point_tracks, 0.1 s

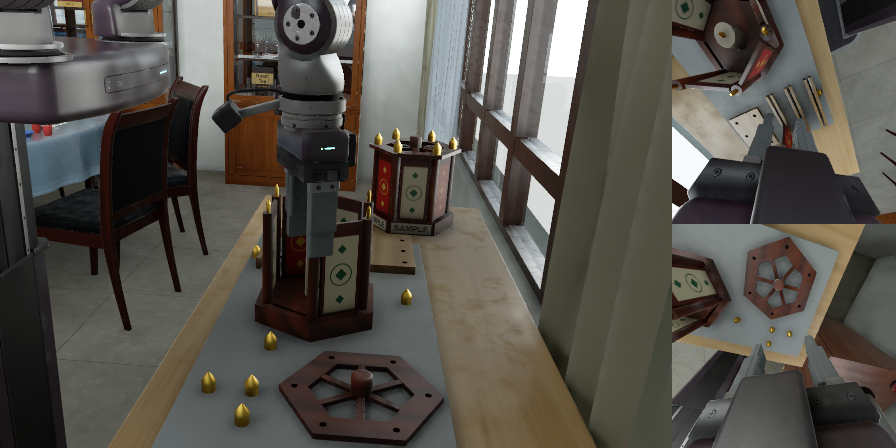R -30 12 689, -4 94 33, 37 32 -87, 58. L -59 -114 1085, -5 95 32, -77 -24 59, 30. Base. Camera 471, 4 -94 -32
0: (310.7, 126.1, 0.650)
1: (297.0, 222.7, 0.723)
2: (320.5, 245.8, 0.655)
10: (303.3, 88.1, 1.046)
11: (290.7, 155.4, 1.099)
12: (312.1, 160.4, 1.070)
base: (0.000, 0.000, 0.000)

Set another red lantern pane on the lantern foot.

0: (311.0, 126.1, 0.651)
1: (297.3, 222.7, 0.724)
2: (320.8, 245.8, 0.656)
10: (304.2, 88.7, 1.074)
11: (290.3, 154.7, 1.124)
12: (314.2, 158.8, 1.101)
